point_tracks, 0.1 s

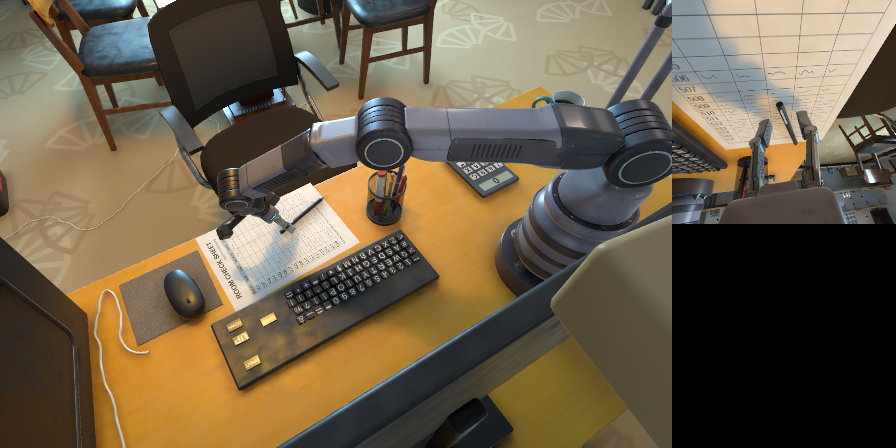R -116 -3 935, 30 28 91, -74 -54 41, 34. Camera 781, -1 -59 -80
0: (255.5, 203.6, 0.825)
1: (290.2, 228.2, 0.924)
2: (273.1, 214.9, 0.946)

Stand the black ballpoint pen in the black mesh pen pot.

0: (256.4, 206.9, 0.833)
1: (288.7, 229.4, 0.934)
2: (275.5, 219.1, 0.951)
